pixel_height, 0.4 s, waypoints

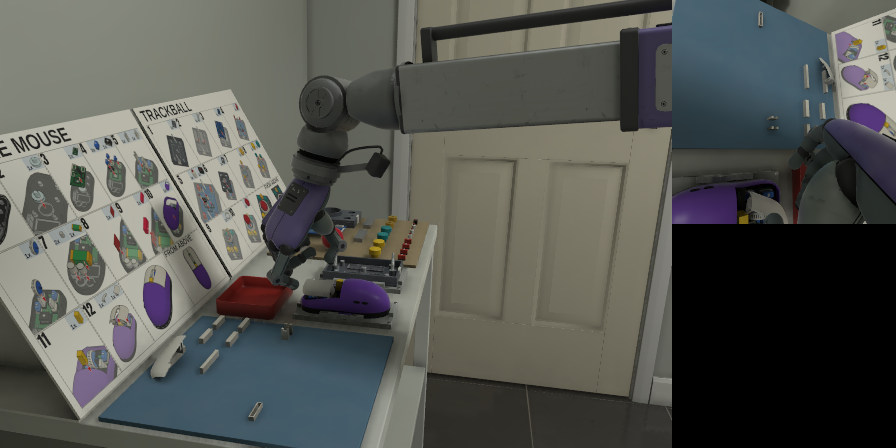R -29 309 784, 24 90 35, -74 41 -54, 26, tips 16 16 107, 16 79 107, 7 36 87, -9 32 78, -18 33 70. Base. Camera 371, 0 29 96, 100 -1 0

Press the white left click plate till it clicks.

R315270065512548511510t500493507i499507508m500500500r500500500l500500500 B500500500
